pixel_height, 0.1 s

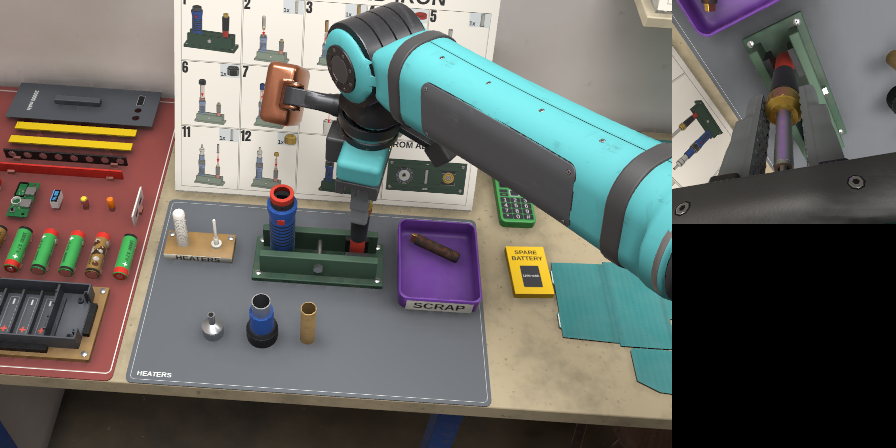R 66 689 603, 1 100 0, -25 0 -97, 23. Camera 814, 4 77 64, 100 -5 0

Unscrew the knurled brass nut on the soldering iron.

R361204124500435501491
